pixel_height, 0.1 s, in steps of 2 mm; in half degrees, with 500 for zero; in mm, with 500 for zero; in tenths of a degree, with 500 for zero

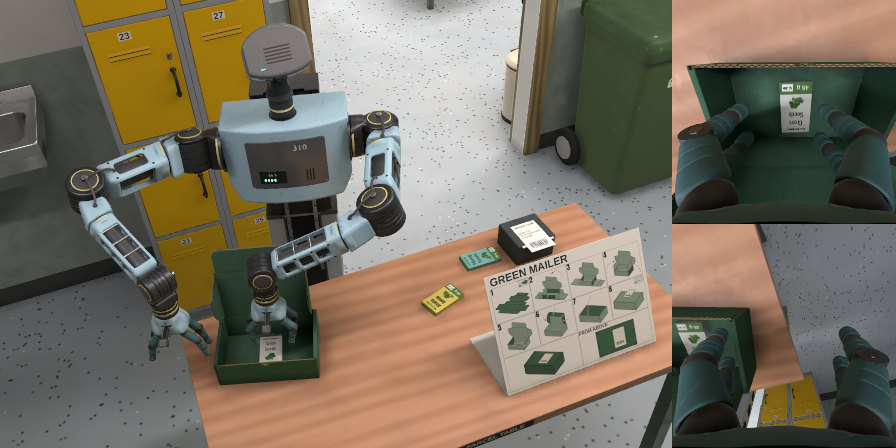R -481 1286 1059, 0 100 0, -100 0 -5, 112, tips 19 -66 131, 19 65 131, -19 66 131, -19 -66 131. L -259 1313 1108, -1 100 0, -100 -1 -2, 71, tips 18 43 131, 19 -43 131, -19 -43 131, -19 43 131. Base. Camera 2223, -5 65 75, 100 8 0

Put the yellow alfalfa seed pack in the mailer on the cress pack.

R179347468500500500500t500501500i500500500m500500500r500501500 L290343464501507500499t500500500i500499500m500500500r500500500 B500500500
